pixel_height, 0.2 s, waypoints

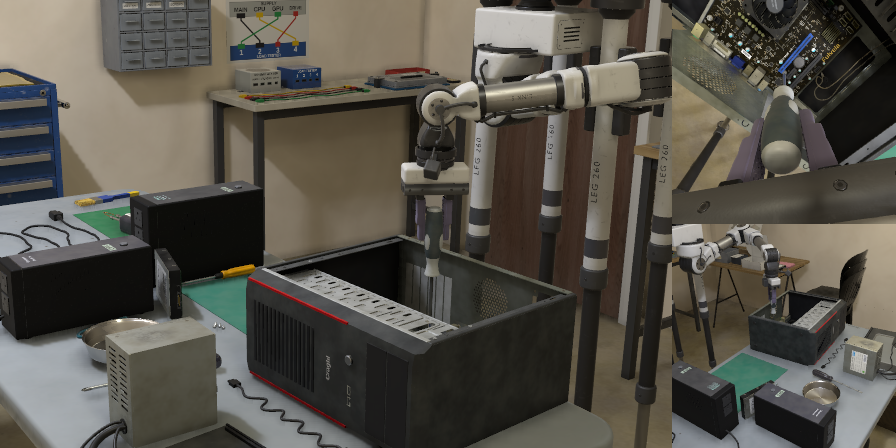R 176 498 1657, 1 100 1, -100 1 -7, 31. Base. Camera 731, 0 28 96, 100 -1 0

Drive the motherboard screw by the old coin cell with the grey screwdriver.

R434233231500564500491 B500500500
